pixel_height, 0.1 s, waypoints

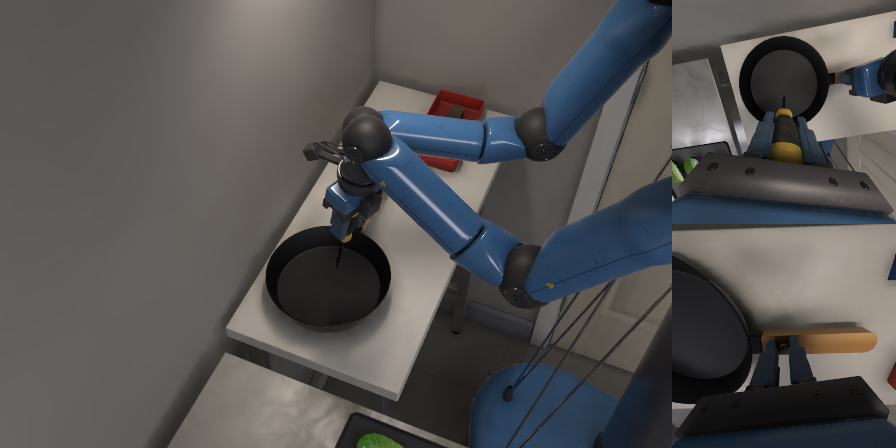R 30 1215 1060, 0 100 0, 26 0 97, 18. L -2 1057 885, -14 99 9, 70 3 72, 30. Camera 1279, -1 77 64, 100 2 0

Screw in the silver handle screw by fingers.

R361207064500500500488 L345223222500500500490
